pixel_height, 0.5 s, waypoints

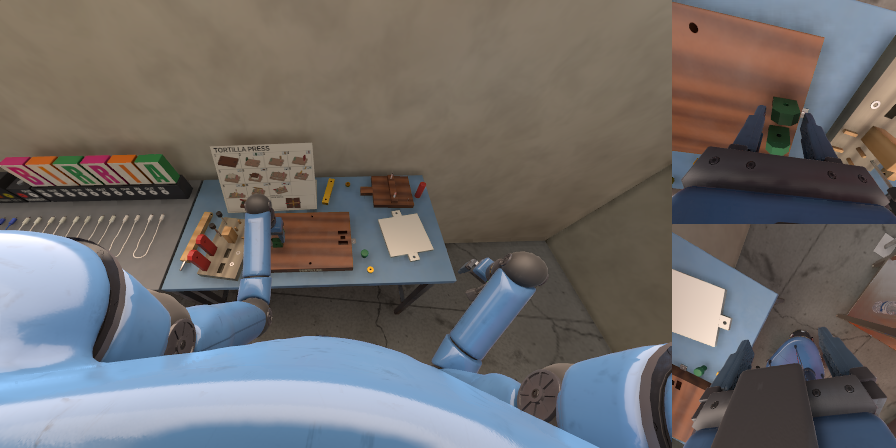R 432 670 218, 15 97 19, 66 5 -75, 94. L -239 773 425, 0 100 3, -100 0 -3, 50. Base. Camera 870, 0 84 54, 100 0 0

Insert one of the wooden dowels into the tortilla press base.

R477281199 L257222147499485500472 B499500500
